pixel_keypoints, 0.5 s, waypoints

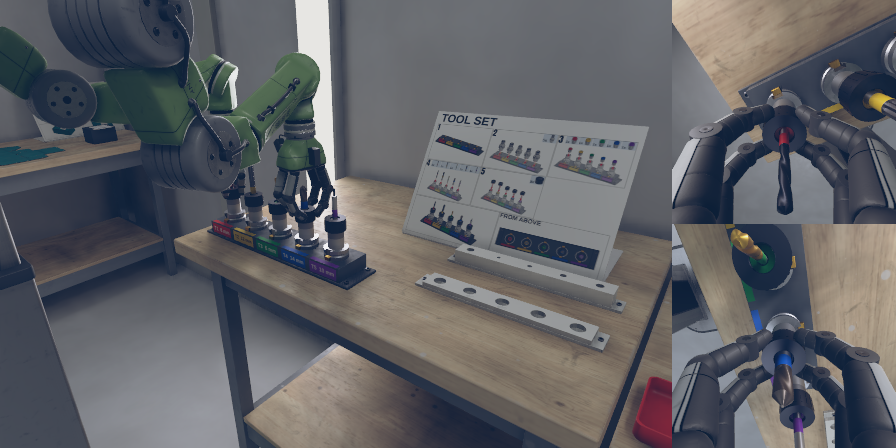R -63 -27 896, 3 93 38, 78 -26 57, 19, tips 19 -17 145, 18 17 145, -18 17 145, -18 -17 145. L -247 -83 1050, 3 93 38, 37 34 -86, 18, tips 19 17 145, 18 -17 146, -18 -17 145, -18 18 145. Base. Camera 425, -4 -92 -38

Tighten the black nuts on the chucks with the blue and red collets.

R464391499460483493475472506t500496500i500505500m500504500r500496500 L389370499399449498391442500t500505500i500496501m500496500r500505500 B500500500
